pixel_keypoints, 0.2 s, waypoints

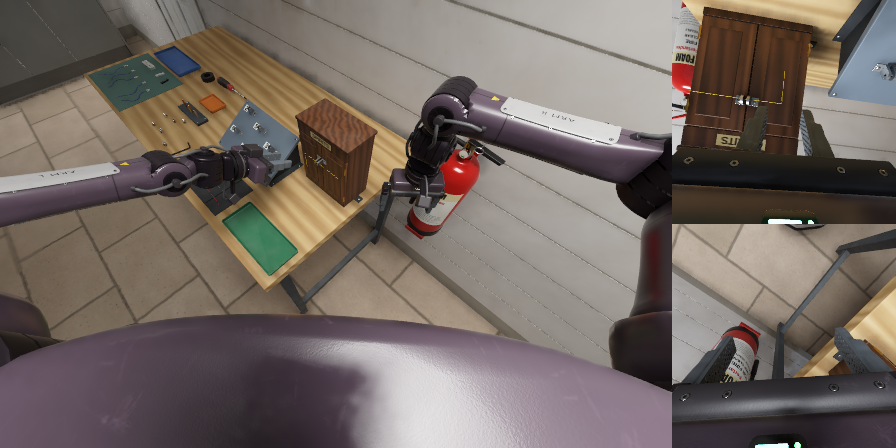R 182 -45 633, 0 50 87, -100 -5 3, 110. L -150 -176 665, 62 -28 73, -72 -57 39, 36. Base. Camera 664, 0 -50 -87

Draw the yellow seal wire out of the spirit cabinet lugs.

R581428500592475500543471500 L409411509442392498455408501 B500500500
